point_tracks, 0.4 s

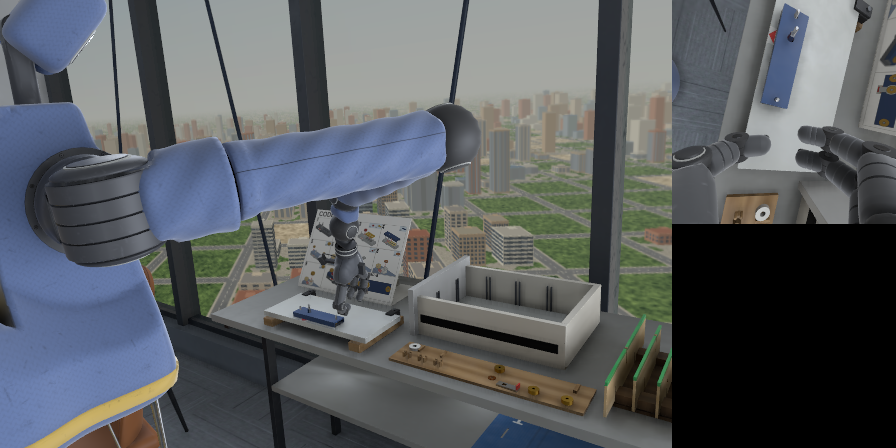R 43 226 1516, 8 84 54, 44 -52 73, 29, tips 0 -27 158, 15 25 160, -15 25 160. Base. Camera 684, -8 -97 -23
0: (347.2, 269.4, 1.451)
1: (346.5, 308.3, 1.498)
2: (353.7, 297.5, 1.533)
3: (0.000, -0.027, 0.158)
4: (0.015, 0.025, 0.160)
5: (-0.015, 0.025, 0.160)
base: (0.000, 0.000, 0.000)

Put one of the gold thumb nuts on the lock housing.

0: (373.5, 278.1, 1.368)
1: (375.3, 310.6, 1.444)
2: (378.0, 295.3, 1.474)
3: (0.000, -0.026, 0.159)
5: (-0.015, 0.025, 0.161)
base: (0.000, 0.000, 0.001)
